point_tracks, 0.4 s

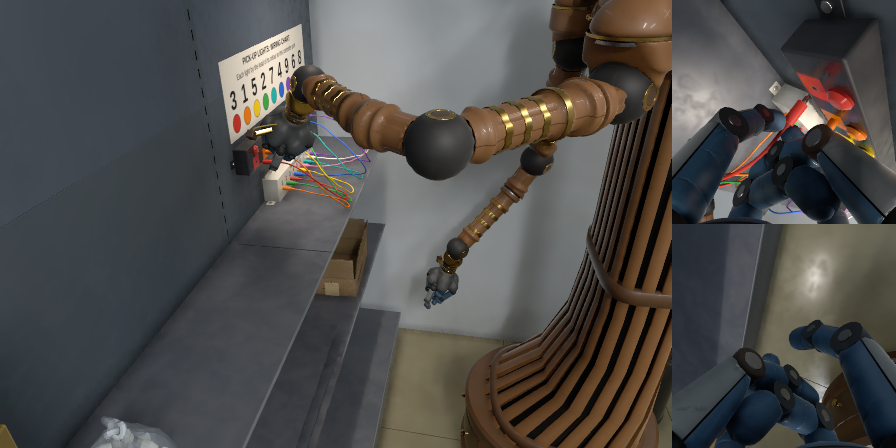R 385 318 2002, -24 81 54, 70 53 -48, 0, tips 0 27 136, 20 1 179, 0 -25 92, -20 0 178. L -159 -165 1309, -36 49 79, -91 -36 -19, 0, tips 0 -27 136, 11 -1 178, 0 24 92, -10 -1 178. Base. Camera 1641, -5 -88 -48
0: (441.3, 279.9, 1.938)
1: (428.8, 300.7, 2.007)
2: (432.7, 303.7, 1.998)
3: (0.000, 0.027, 0.136)
4: (0.020, 0.001, 0.179)
5: (0.000, -0.025, 0.092)
6: (-0.020, 0.000, 0.178)
10: (287.2, 130.8, 1.214)
11: (270.7, 158.6, 1.307)
12: (277.9, 161.5, 1.311)
13: (0.000, -0.027, 0.136)
14: (0.011, -0.001, 0.178)
15: (0.000, 0.024, 0.092)
16: (-0.010, -0.001, 0.178)
base: (0.000, 0.000, 0.000)

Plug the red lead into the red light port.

3: (0.000, 0.035, 0.122)
4: (0.020, 0.000, 0.179)
5: (0.000, -0.023, 0.105)
10: (283.6, 130.6, 1.215)
11: (267.8, 158.5, 1.309)
12: (275.0, 161.4, 1.312)
13: (0.000, -0.035, 0.122)
14: (-0.004, -0.001, 0.169)
15: (0.000, 0.023, 0.104)
16: (0.005, 0.000, 0.169)
